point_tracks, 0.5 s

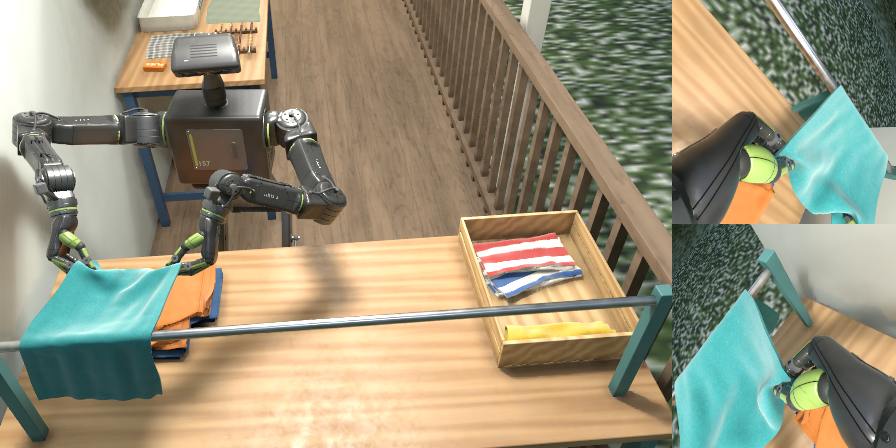R -561 104 1369, 76 65 -2, -65 75 -7, 0, tips 14 39 124, 22 49 125, 5 49 126, -13 47 122, -28 49 110. L -369 97 1376, -86 50 -3, -50 -86 4, 0, tips 15 -41 125, 22 -52 126, 5 -50 127, -13 -47 122, -28 -49 109. Base. Camera 2119, -3 -75 -66
0: (46.8, 234.4, 1.372)
1: (89.6, 265.8, 1.370)
2: (83.6, 272.5, 1.369)
3: (0.014, 0.039, 0.124)
4: (0.022, 0.049, 0.125)
5: (0.005, 0.049, 0.126)
6: (-0.013, 0.047, 0.122)
7: (-0.028, 0.049, 0.110)
10: (218.5, 239.1, 1.380)
11: (170.4, 262.0, 1.377)
12: (174.7, 269.6, 1.376)
13: (0.015, -0.041, 0.125)
14: (0.022, -0.052, 0.126)
15: (0.005, -0.050, 0.127)
16: (-0.013, -0.047, 0.122)
17: (-0.028, -0.049, 0.109)
base: (0.000, 0.000, 0.000)

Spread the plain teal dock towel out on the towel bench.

0: (45.9, 211.9, 1.348)
1: (91.3, 241.1, 1.347)
2: (85.7, 248.3, 1.347)
3: (0.020, 0.078, 0.103)
4: (0.018, 0.027, 0.114)
5: (0.005, 0.036, 0.119)
10: (222.9, 214.4, 1.357)
11: (174.0, 237.8, 1.354)
12: (178.5, 245.5, 1.353)
13: (0.021, -0.081, 0.102)
14: (0.019, -0.030, 0.115)
15: (0.005, -0.036, 0.119)
16: (-0.013, -0.047, 0.121)
17: (-0.028, -0.050, 0.109)
